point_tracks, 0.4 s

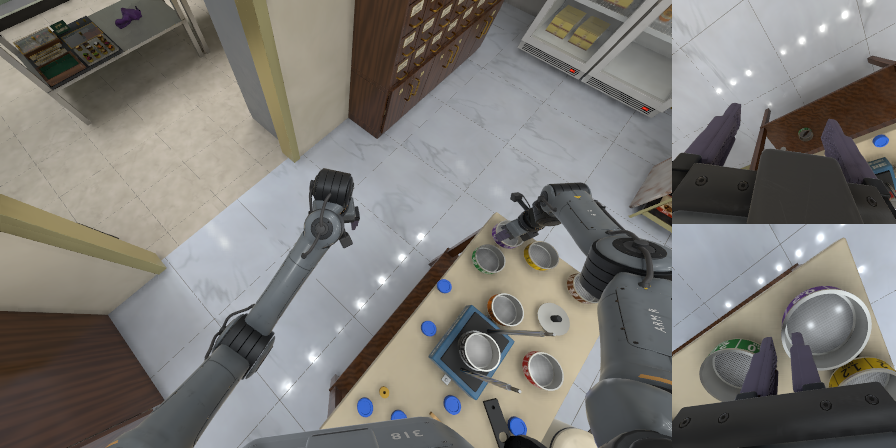R 590 40 897, 0 36 93, 92 -37 15, 19. L -5 5 697, 0 36 93, 99 -10 4, 94. Base. Camera 913, 0 -36 -93
0: (526.3, 221.9, 0.786)
1: (497.8, 236.6, 0.895)
2: (506.9, 232.3, 0.900)
10: (332.9, 206.4, 0.585)
11: (353.9, 222.8, 0.700)
12: (312.5, 227.0, 0.695)
base: (0.000, 0.000, 0.000)

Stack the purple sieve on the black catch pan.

0: (524.2, 224.3, 0.797)
1: (496.4, 238.4, 0.906)
2: (505.4, 234.2, 0.911)
10: (333.1, 206.5, 0.586)
11: (354.0, 222.9, 0.700)
12: (312.7, 227.1, 0.695)
